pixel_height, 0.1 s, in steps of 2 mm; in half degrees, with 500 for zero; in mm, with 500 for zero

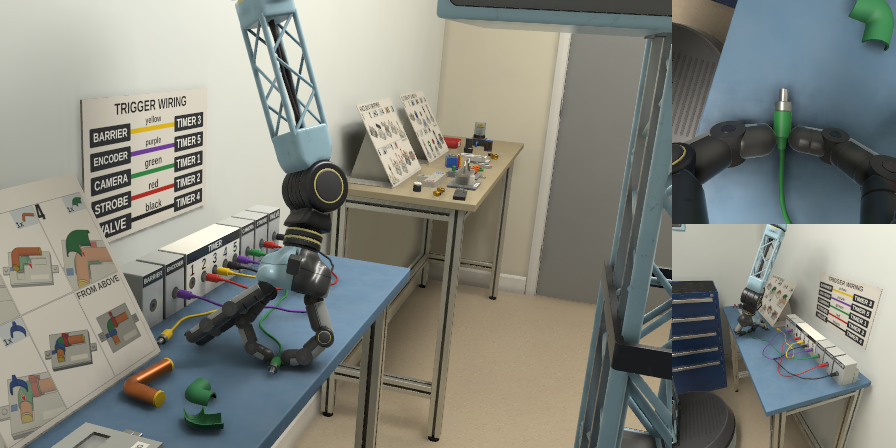R -62 483 1011, -16 88 -45, -99 -12 11, 9, tips 0 -18 157, 30 125 157, 0 14 161, -30 125 157. Camera 1350, 2 25 97, 100 -6 0

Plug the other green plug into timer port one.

R274362432500500500496t500500499i500493506m500496497r500492506
